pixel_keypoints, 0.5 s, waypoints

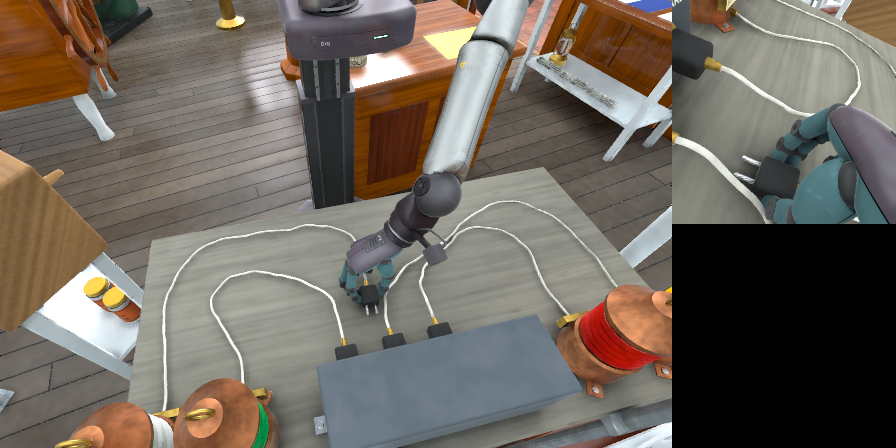R 62 134 658, 6 79 61, -100 9 -2, 26, tips 14 25 124, 24 66 126, 7 67 125, -9 40 61, -21 40 55. Base. Camera 1477, -4 -62 -78

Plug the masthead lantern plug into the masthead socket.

R559497384565577398546580397t504536487i498481494m498481493r499501497l500502496 B500500500
